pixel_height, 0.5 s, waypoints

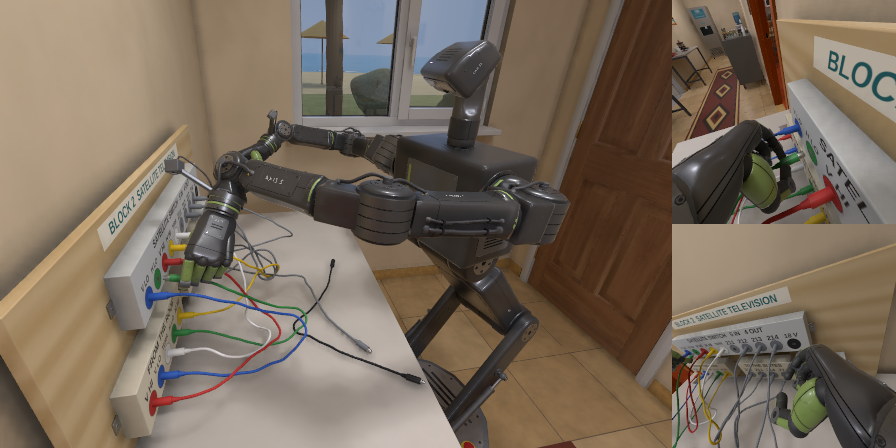R -253 335 932, 12 58 -81, -99 1 -14, 10, tips 17 29 106, 18 65 108, 6 44 74, -10 40 66, -21 39 59. L -260 375 491, -45 89 -9, -21 -1 98, 1, tips 18 -35 106, 18 -57 108, 6 -46 62, -10 -43 55, -22 -42 51. Base. Camera 574, 1 45 89, 100 -3 0

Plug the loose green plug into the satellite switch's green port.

R244179238500500500501t500500500i500500500m500500500r500500500l500500500 L181283196500501498499t501492496i501507496m500500500r500499500l500500500
